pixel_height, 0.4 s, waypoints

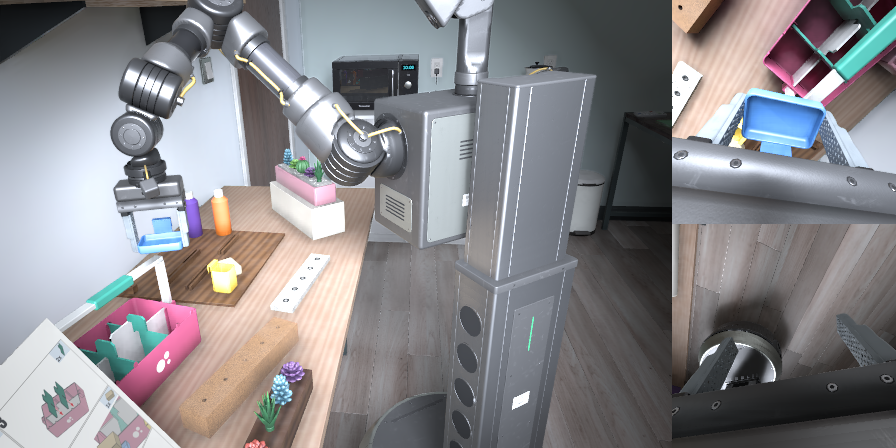R 434 569 1585, 0 100 0, 90 0 44, 110. L -343 381 815, 0 100 0, -98 0 -17, 79. Camera 604, -2 40 92, 100 4 0

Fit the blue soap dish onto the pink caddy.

R466186035500500500500 L144272219500437500498
